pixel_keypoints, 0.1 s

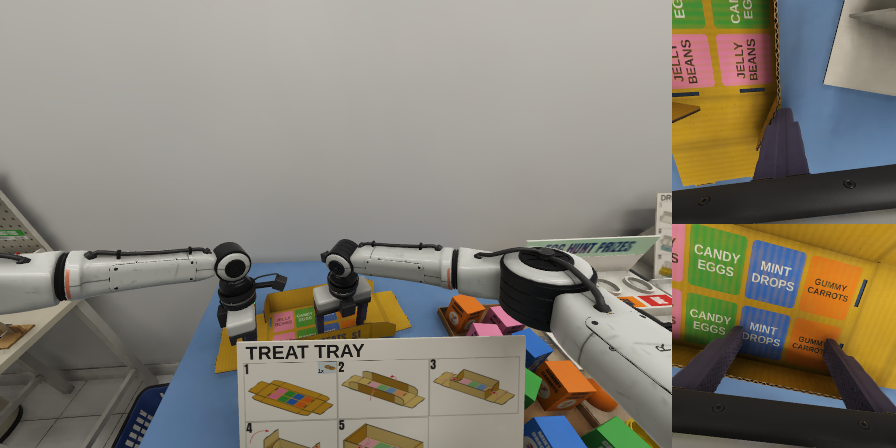R 13 285 602, -1 83 55, 95 -17 27, 97. L -189 311 520, 4 93 37, 35 33 -88, 0. Base. Camera 1380, 0 -84 -54

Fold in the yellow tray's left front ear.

R502625504480679497523657504 L431646493441705513440689522 B500500499
